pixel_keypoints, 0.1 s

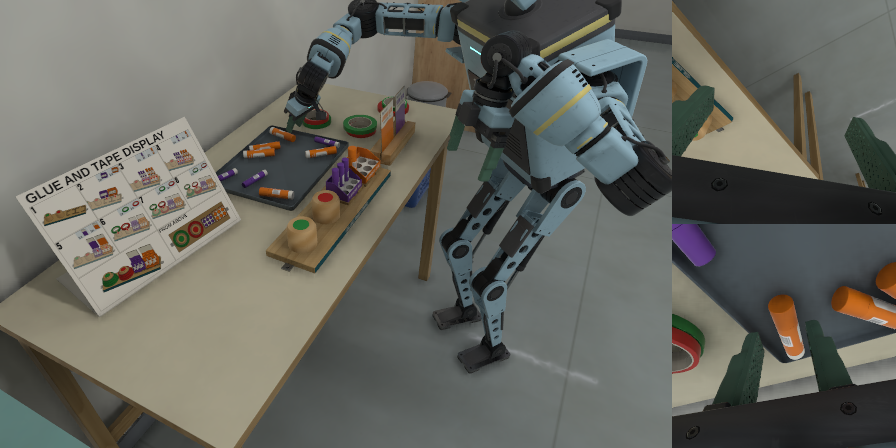R -135 -319 1588, -33 51 79, -61 53 -59, 36. L 262 -128 969, -16 80 57, 32 59 -74, 110. Base. Camera 833, -3 -77 -64

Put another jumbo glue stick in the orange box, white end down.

R469316503462348503451359503 L651316500 B500500500
